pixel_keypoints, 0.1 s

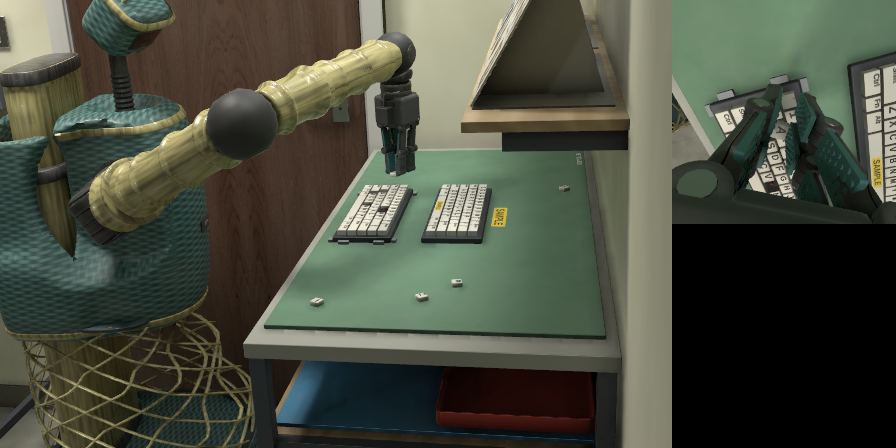R 134 -126 1924, 8 94 33, 71 18 -68, 16. Base. Camera 600, -7 -94 -33

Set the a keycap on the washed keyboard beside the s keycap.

R549334499545418496558419502 B500500500
